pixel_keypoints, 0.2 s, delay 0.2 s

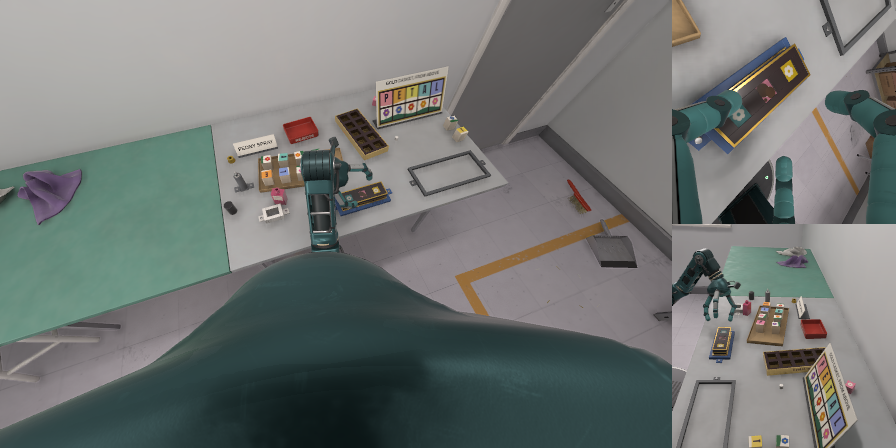R 59 -114 690, 61 17 77, 64 48 -61, 85, tips 0 -51 153, 43 25 153, -44 25 153. Base. Camera 678, 0 -45 -89

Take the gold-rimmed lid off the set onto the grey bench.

R502427566514437552534453565t500500500i500500500m500500500
